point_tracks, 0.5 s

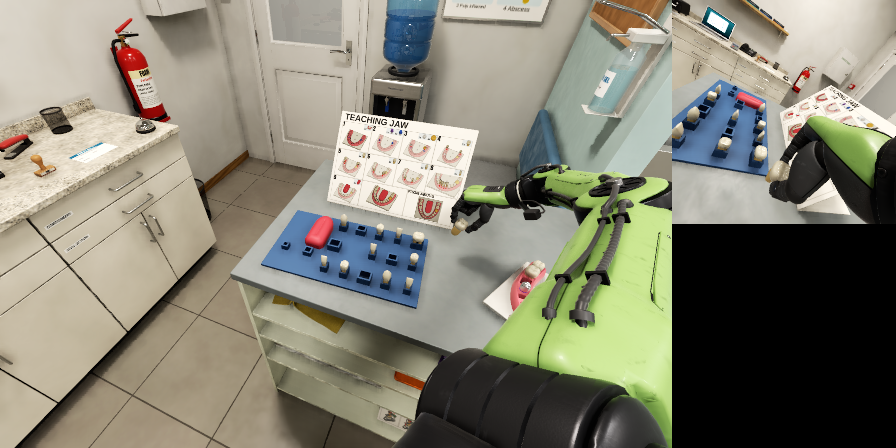R 325 -3 800, -20 67 72, -74 -58 33, 16, tips 16 23 125, 16 64 126, 7 44 68, -10 41 61. Base. Head -42 42. Camera 661, 0 -74 -67
0: (485.5, 187.2, 0.713)
1: (466.3, 225.8, 0.794)
2: (454.2, 217.9, 0.806)
3: (0.016, 0.023, 0.125)
4: (0.016, 0.064, 0.126)
5: (0.007, 0.044, 0.068)
6: (-0.010, 0.041, 0.061)
base: (0.000, 0.000, 0.000)
head: (-0.732, 0.732)

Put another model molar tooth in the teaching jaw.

0: (546.5, 202.7, 0.668)
1: (524.1, 246.3, 0.735)
2: (515.5, 241.6, 0.746)
3: (0.015, 0.028, 0.124)
4: (0.016, 0.058, 0.124)
6: (-0.010, 0.042, 0.061)
